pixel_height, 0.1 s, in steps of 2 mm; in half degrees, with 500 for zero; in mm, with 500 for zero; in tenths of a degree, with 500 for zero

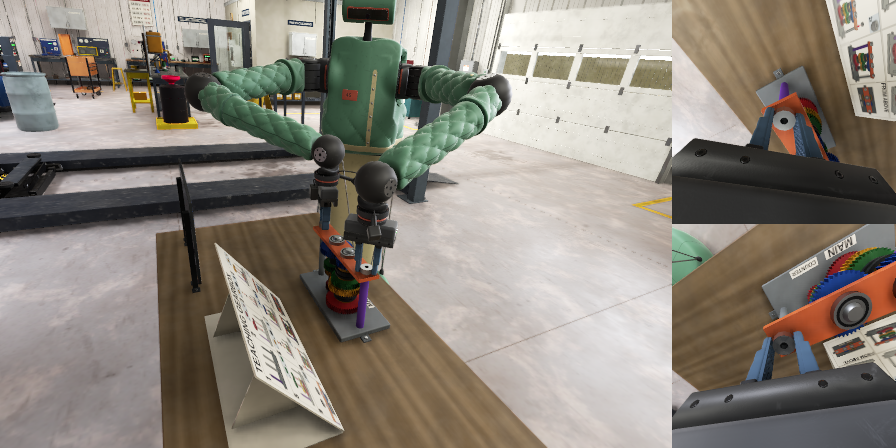R -7 447 938, 0 100 0, 19 0 -98, 28. L 99 448 711, 1 100 1, -96 0 27, 28. Base. Camera 1395, 3 43 90, 100 -6 0

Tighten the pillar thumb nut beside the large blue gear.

R324222474500500500495 L366266474500548500494 B500500500
